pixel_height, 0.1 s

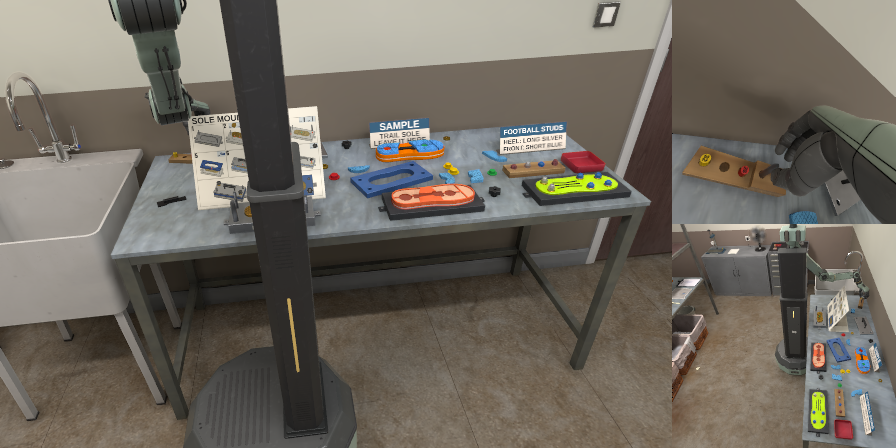R -550 709 1666, 0 100 0, 40 0 92, 22, tips 19 36 149, 30 77 150, 8 77 150, -13 49 80. Base. Camera 825, -2 57 82, 100 4 0

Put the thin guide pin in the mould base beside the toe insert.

R198137099500500500499t500500500i500500500r500500500 B500500500
